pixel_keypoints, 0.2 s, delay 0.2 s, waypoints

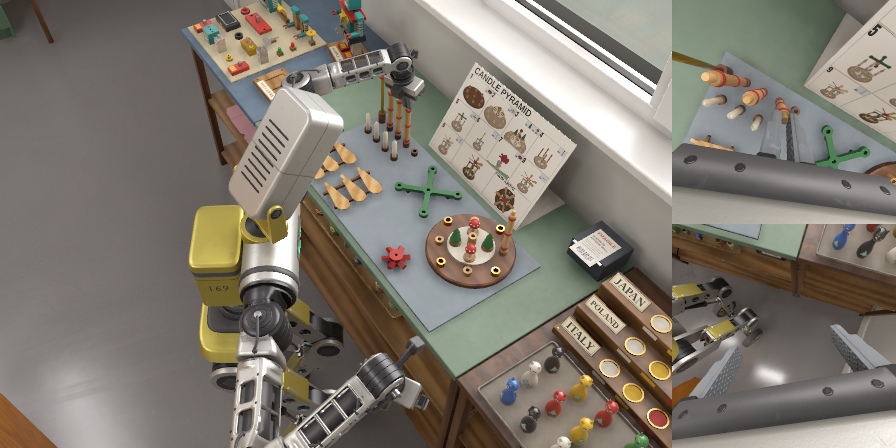R 117 328 1291, 20 35 92, 87 36 -33, 110. L 217 -361 1966, 21 45 87, 75 49 -44, 8. Base. Camera 1508, -4 -62 -78

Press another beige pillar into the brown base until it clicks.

R550735500 L566274493573315494568311492 B500500500
